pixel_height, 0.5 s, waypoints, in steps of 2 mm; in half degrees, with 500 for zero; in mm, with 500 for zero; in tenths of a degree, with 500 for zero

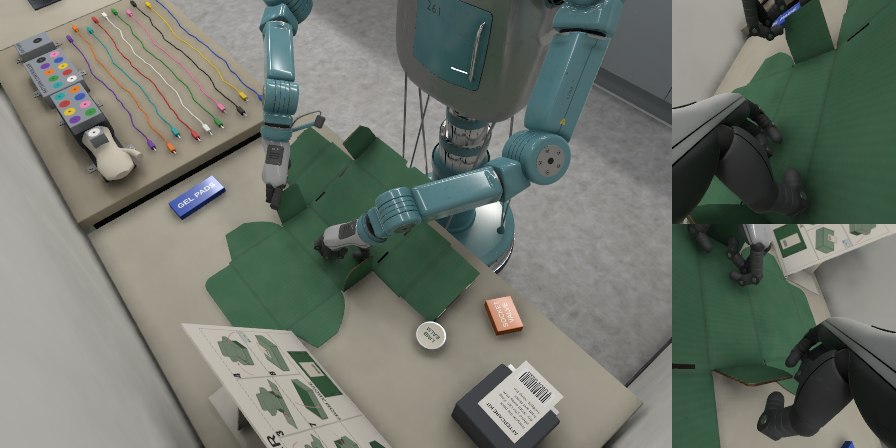R -192 849 693, -13 99 0, -16 -2 -99, 22, tips 17 21 106, 17 73 108, 6 43 75. L -52 896 556, -3 100 0, 99 3 -10, 22, tips 17 -21 106, 17 -73 108, 6 -44 75. Base. Camera 1700, -6 81 58, 100 8 0

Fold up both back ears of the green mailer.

R289208422505501504499t500500500m500500500 L343260395500500500499t500500500i500500500m500500500 B500500500
